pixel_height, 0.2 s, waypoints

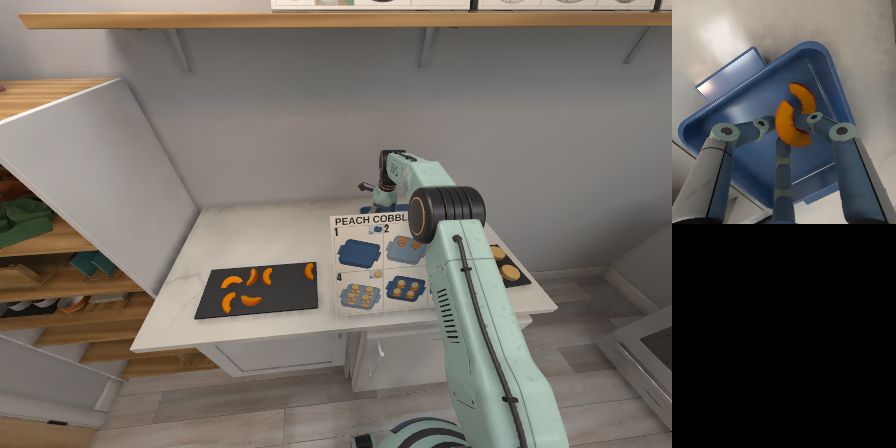R 175 594 672, -1 99 12, 81 -6 58, 23, tips 0 -18 147, 19 11 147, -16 8 147. Base. Camera 656, 0 69 72, 100 0 0

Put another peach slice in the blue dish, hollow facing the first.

R379214061501500501486t500503499i495497498m504499499 B500500500
